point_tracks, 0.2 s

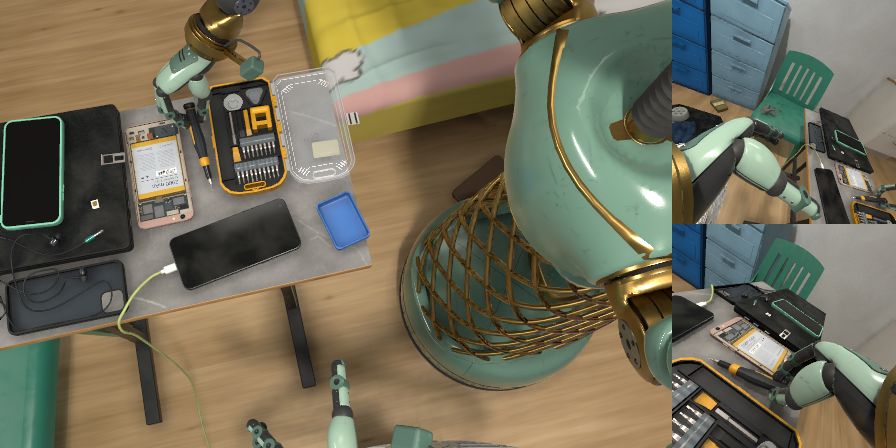R -197 -146 907, 6 55 83, -98 20 -6, 8, tips 12 29 105, 20 49 105, 6 50 106. L -36 165 620, -38 -64 67, 78 -61 -14, 81, tips 13 10 103, 18 -89 104, 3 -89 105. Camera 853, 0 -30 -95
0: (167.1, 49.1, 0.807)
1: (201.3, 114.5, 0.908)
2: (180.7, 118.4, 0.907)
3: (0.012, 0.029, 0.105)
4: (0.020, 0.049, 0.105)
5: (0.006, 0.050, 0.106)
10: (347.0, 520.3, 0.539)
11: (338.9, 368.4, 0.613)
12: (255.7, 430.1, 0.627)
13: (0.013, 0.010, 0.103)
14: (0.018, -0.089, 0.104)
15: (0.003, -0.089, 0.105)

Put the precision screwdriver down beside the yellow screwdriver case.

0: (168.8, 54.8, 0.809)
1: (198.9, 116.0, 0.914)
2: (184.5, 118.8, 0.912)
3: (0.013, 0.034, 0.103)
4: (0.020, 0.048, 0.105)
5: (0.006, 0.045, 0.104)
10: (347.0, 520.4, 0.539)
11: (339.0, 368.4, 0.612)
12: (255.7, 430.1, 0.627)
